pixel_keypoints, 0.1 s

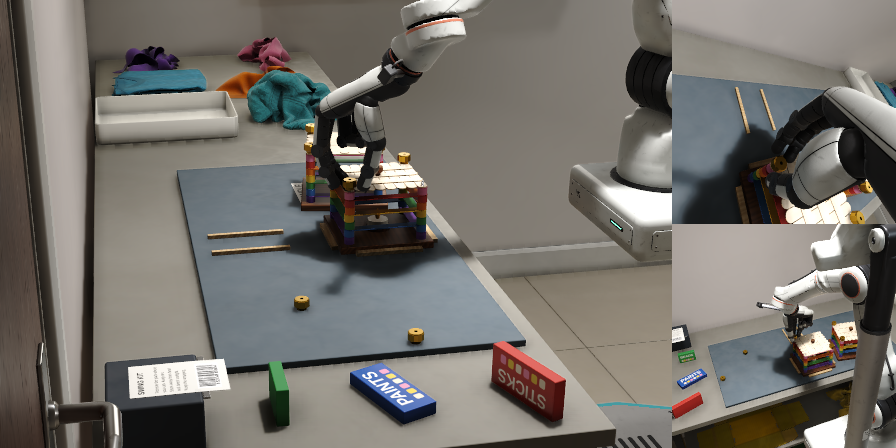R 23 -75 1801, 1 93 36, -85 -18 49, 25, tips 21 43 177, 34 90 178, 9 89 177, -14 57 94, -30 55 84. Base. Camera 711, 0 -93 -36

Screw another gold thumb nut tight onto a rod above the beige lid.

R514321500529431503498427497t500500500i500500500m501502501r500501500l501500499 B500500500
